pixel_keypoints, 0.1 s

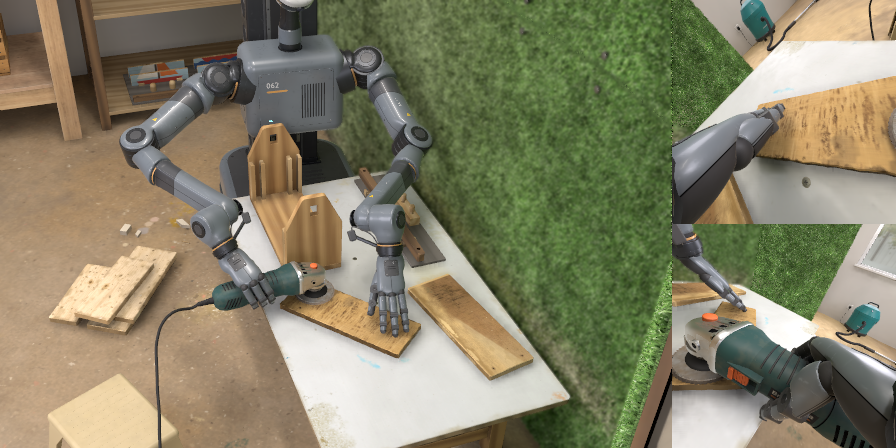R -180 176 2056, 30 74 61, 51 41 -76, 37, tips 24 13 126, 26 73 125, 6 60 124, -14 57 119. L 116 202 2083, -3 72 69, -13 -69 72, 28, tips 58 -103 74, 33 -143 96, 6 -152 102, -22 -145 97. Base. Camera 1711, 1 -81 -59

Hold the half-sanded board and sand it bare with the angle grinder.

R410555499424600496431613502t500524498i500482496m500490496r500497499 L550580504545616504547632511t500499500i500500500m500520517r500500500 B500500500
